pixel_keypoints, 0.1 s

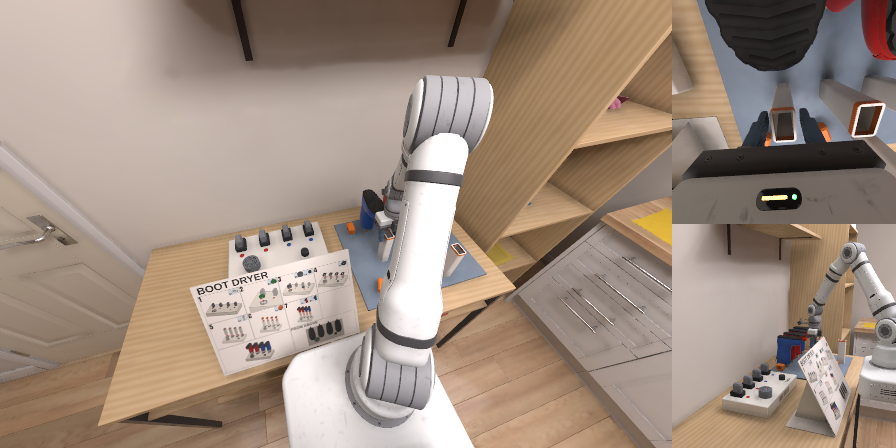R 191 46 845, 0 68 73, 96 -21 20, 44. Base. Head -17 47. Camera 792, 0 -68 -73

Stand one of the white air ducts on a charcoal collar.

R556485506 B500500500
